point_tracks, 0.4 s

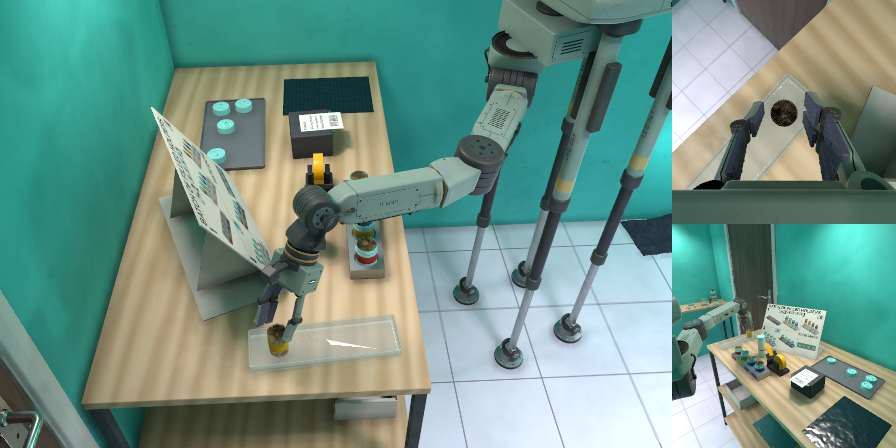R -113 191 1156, -32 88 35, -74 -46 49, 51. Base. Camera 1031, -2 -71 -70
0: (294.3, 269.4, 1.115)
1: (288.8, 333.7, 1.139)
2: (263.0, 313.6, 1.173)
base: (0.000, 0.000, 0.000)

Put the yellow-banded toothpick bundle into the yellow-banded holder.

0: (294.2, 269.7, 1.117)
1: (284.2, 330.4, 1.147)
2: (267.1, 317.0, 1.170)
